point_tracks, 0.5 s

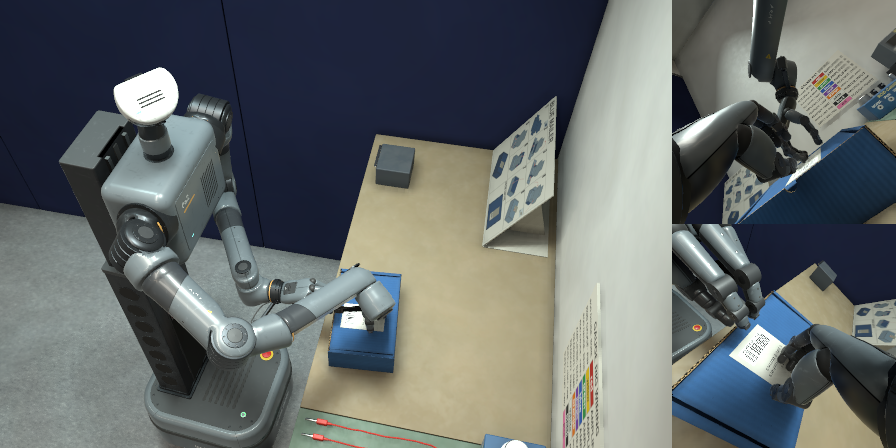R 92 252 1749, 1 74 67, 13 -67 73, 33, tips 16 22 123, 26 73 125, 6 71 125, -15 71 121. L -11 217 1753, 88 39 29, -45 44 77, 28, tips 17 -25 124, 26 -70 125, 6 -69 124, -13 -40 66. Base. Camera 2406, -2 -64 -77
0: (371.3, 288.7, 1.669)
1: (369.3, 327.7, 1.730)
2: (371.1, 312.0, 1.769)
3: (0.016, 0.022, 0.123)
4: (0.026, 0.073, 0.125)
5: (0.006, 0.071, 0.125)
6: (-0.015, 0.071, 0.121)
10: (289.6, 289.7, 1.718)
11: (326.7, 309.3, 1.771)
12: (334.9, 303.0, 1.734)
13: (0.017, -0.025, 0.124)
14: (0.026, -0.070, 0.125)
15: (0.006, -0.069, 0.124)
16: (-0.013, -0.040, 0.066)
base: (0.000, 0.000, 0.000)

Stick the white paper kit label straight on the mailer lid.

0: (371.5, 291.0, 1.676)
1: (369.1, 330.6, 1.735)
2: (371.0, 314.4, 1.776)
3: (0.017, 0.022, 0.123)
4: (0.026, 0.076, 0.126)
5: (0.006, 0.072, 0.126)
10: (288.2, 290.1, 1.719)
11: (325.2, 309.8, 1.772)
12: (333.5, 303.3, 1.735)
15: (0.006, -0.070, 0.124)
